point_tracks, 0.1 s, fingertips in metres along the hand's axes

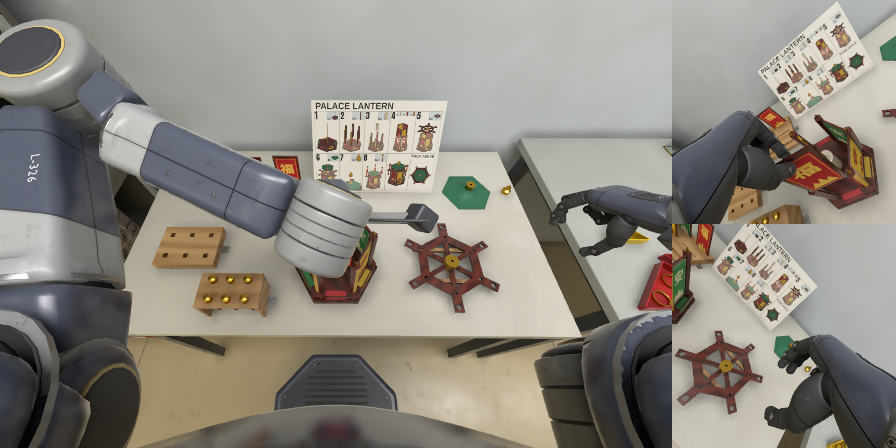R 430 18 483, -1 54 84, -26 -82 52, 52, tips 15 13 124, 24 80 125, 7 80 125, -10 41 66, -21 39 59. L -2 5 462, -1 49 87, 4 87 -49, 0, tips 15 -39 125, 16 -54 126, 7 -44 65, -10 -42 57, -22 -41 53. Base. Head 0 57. Camera 750, 0 -54 -84
0: (635.6, 190.7, 0.381)
1: (586.8, 250.1, 0.464)
2: (558.2, 216.8, 0.501)
3 thumb: (0.015, 0.013, 0.124)
4 index: (0.024, 0.080, 0.125)
5 middle: (0.007, 0.080, 0.125)
6 ring: (-0.010, 0.041, 0.066)
7 little: (-0.021, 0.039, 0.059)
10: (334.4, 182.6, 0.357)
11: (334.1, 230.8, 0.457)
12: (333.7, 220.8, 0.467)
13 thumb: (0.015, -0.039, 0.125)
14 index: (0.016, -0.054, 0.126)
15 middle: (0.007, -0.044, 0.065)
16 ring: (-0.010, -0.042, 0.057)
17 little: (-0.022, -0.041, 0.053)
base: (0.000, 0.000, 0.000)
head: (0.001, 1.001)

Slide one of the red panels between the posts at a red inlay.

0: (635.1, 190.5, 0.381)
1: (586.4, 250.0, 0.464)
2: (557.8, 216.6, 0.501)
7 little: (-0.022, 0.039, 0.059)
10: (333.4, 185.4, 0.356)
11: (334.2, 231.7, 0.457)
12: (333.8, 221.4, 0.466)
13 thumb: (0.017, -0.047, 0.122)
14 index: (0.017, -0.046, 0.123)
16 ring: (-0.010, -0.043, 0.057)
17 little: (-0.021, -0.041, 0.053)
head: (0.003, 0.998)
